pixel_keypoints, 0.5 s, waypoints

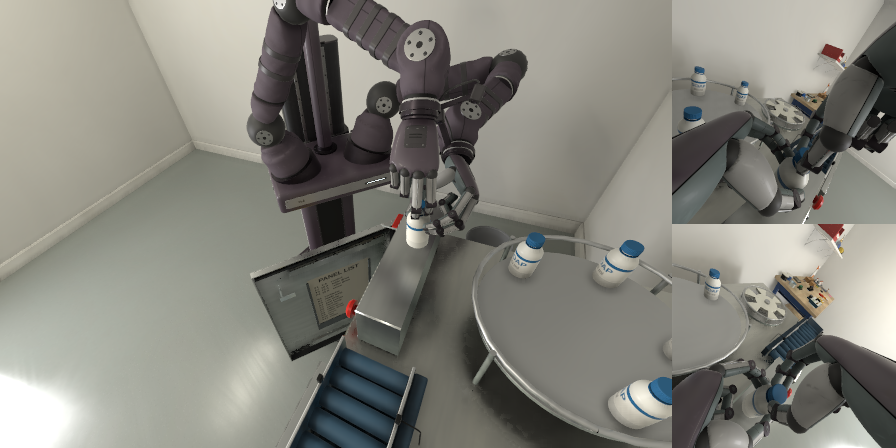R 156 -37 564, 10 71 69, -21 70 -69, 18, tips 15 24 139, 25 55 141, 6 58 140, -9 36 58, -23 35 52. L 170 -6 590, -68 73 6, -53 -55 65, 36, tips 15 -9 140, 24 -60 141, 6 -61 141, -9 -37 58, -23 -36 52. Camera 1574, -10 -72 -69

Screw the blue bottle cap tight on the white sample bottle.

R589382505587465487577471521t503527491i496485493m500486493r500499501l500500500 L630425500579485491594503507t504466493i497518493m499515493r500501500l500500500
